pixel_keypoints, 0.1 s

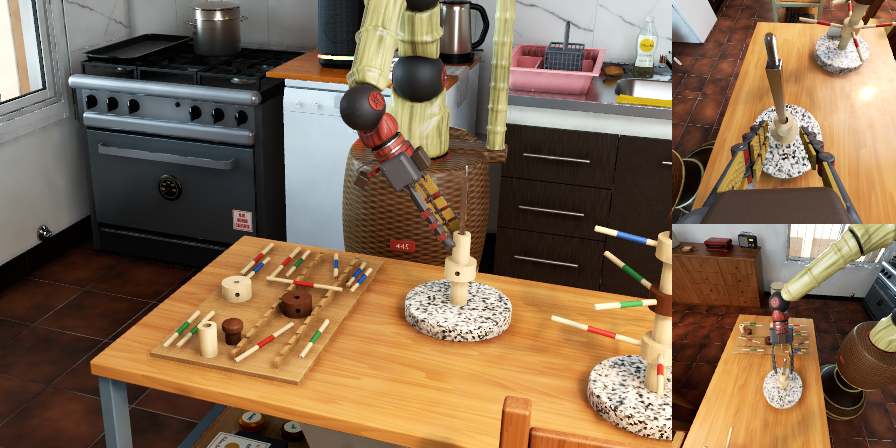R 204 15 1597, 57 80 21, -20 39 -90, 50. Base. Camera 795, 0 -92 -38

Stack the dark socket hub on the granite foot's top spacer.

R550412505588480506582503504 B500500500
